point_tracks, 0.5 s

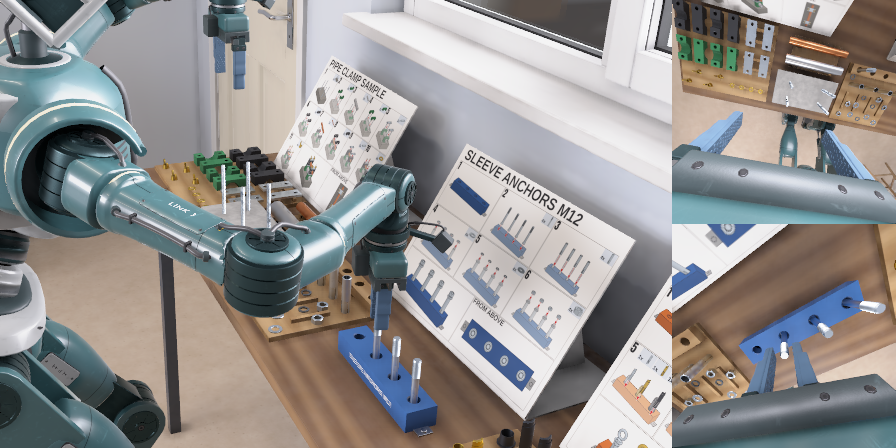R 66 139 1323, -4 91 42, 14 42 -90, 24. L -204 -287 1682, -3 91 42, 40 40 -82, 110. Base. Camera 1547, 4 -91 -42
0: (383.8, 243.5, 1.273)
1: (375.8, 307.7, 1.343)
2: (381.3, 322.7, 1.303)
10: (227.2, 10.1, 1.631)
11: (238.9, 82.4, 1.628)
12: (218.4, 64.8, 1.735)
base: (0.000, 0.000, 0.000)

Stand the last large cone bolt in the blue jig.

0: (375.5, 201.5, 1.315)
1: (368.2, 265.9, 1.384)
2: (373.2, 279.2, 1.345)
10: (227.2, 10.2, 1.631)
11: (238.9, 82.4, 1.629)
12: (218.4, 64.8, 1.736)
